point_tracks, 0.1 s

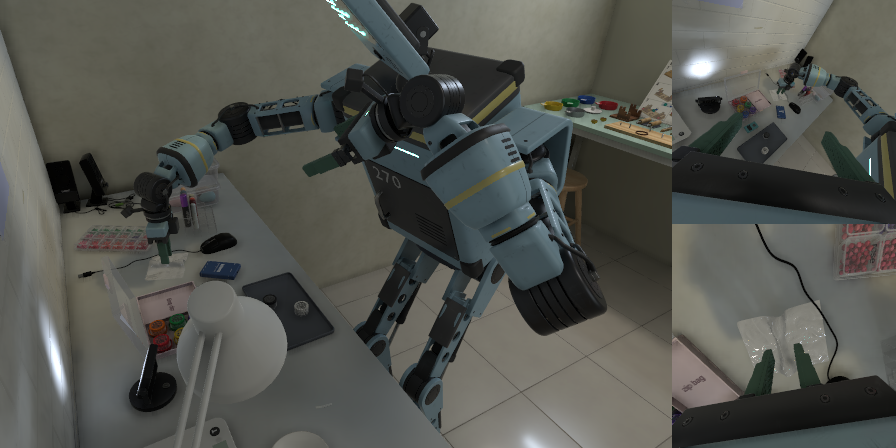R -469 88 1286, -2 86 51, -13 -50 85, 28. L -14 -127 783, -71 21 67, 41 -65 63, 110. Base. Camera 763, 1 -86 -50
0: (157.9, 216.9, 1.225)
1: (163.6, 259.7, 1.266)
2: (166.8, 249.9, 1.307)
10: (381.9, 122.1, 0.702)
11: (342.1, 127.2, 0.824)
12: (309.2, 169.8, 0.742)
base: (0.000, 0.000, 0.000)

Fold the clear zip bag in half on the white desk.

0: (157.3, 221.4, 1.231)
1: (163.4, 263.8, 1.271)
2: (166.7, 253.9, 1.313)
10: (382.0, 122.1, 0.702)
11: (342.2, 127.1, 0.824)
12: (309.2, 169.8, 0.742)
